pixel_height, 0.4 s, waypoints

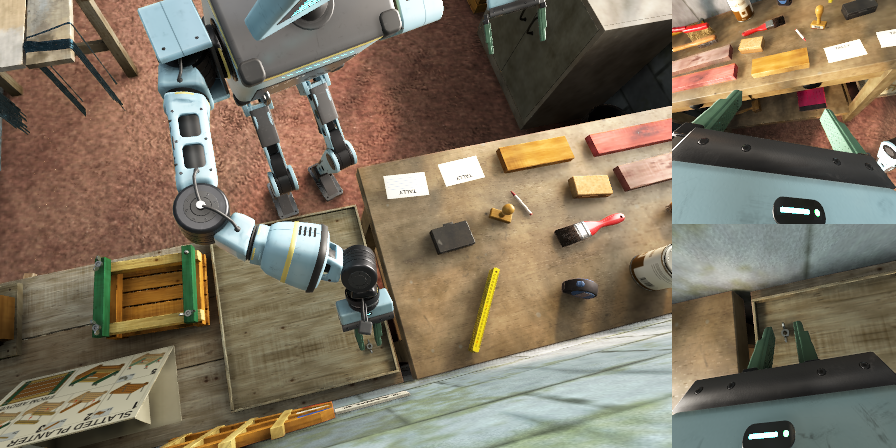R 103 908 42, 17 77 -62, -96 0 -26, 28. L 483 781 765, 26 58 -78, -92 39 -2, 110. Base. Camera 964, 3 94 33, 100 -3 0

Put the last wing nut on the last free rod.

R369344019500504500500 L515042183 B500500500
